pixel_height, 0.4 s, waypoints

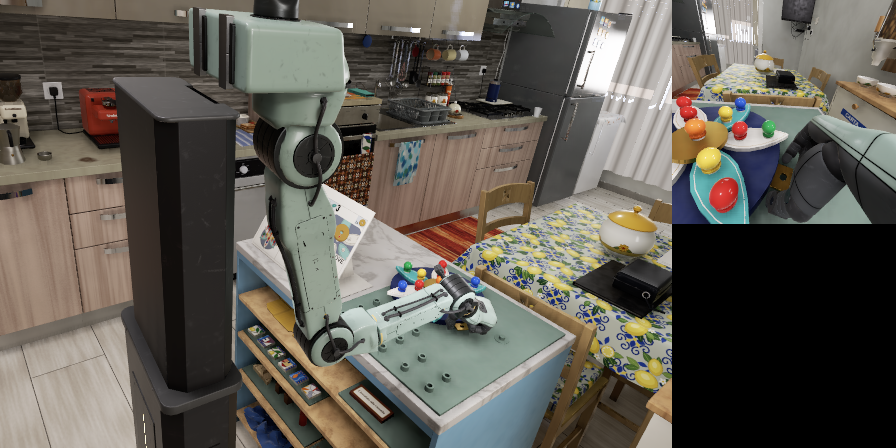R 437 784 1090, -9 89 45, 97 -3 24, 31, tips 20 22 148, 20 91 150, 8 52 89, -14 48 80. Base. Camera 812, 5 43 90, 99 -11 0

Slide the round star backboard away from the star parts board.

R459319027500499500499t500500501i500500500m500500501r500500500 B500500499
